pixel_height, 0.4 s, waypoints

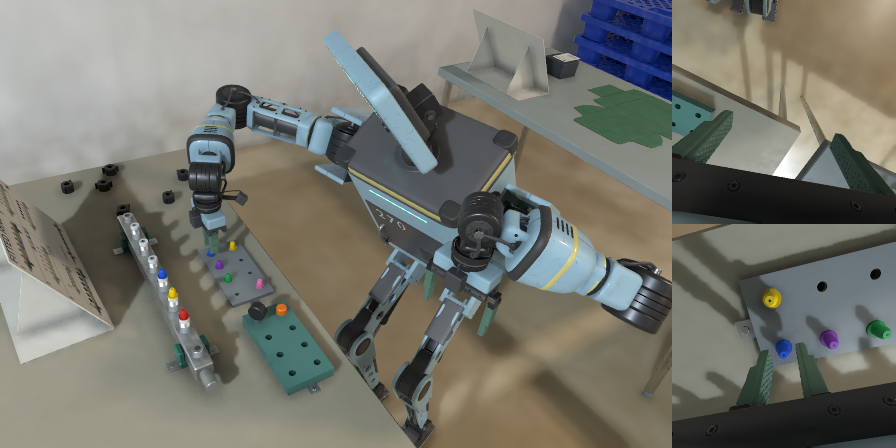R -247 950 1136, 1 100 1, 53 0 -85, 27. L 278 737 736, 1 100 0, 73 -1 -68, 110. Base. Camera 994, 5 60 80, 100 -8 0

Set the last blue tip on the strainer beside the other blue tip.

R210248029 L454309257 B500500500
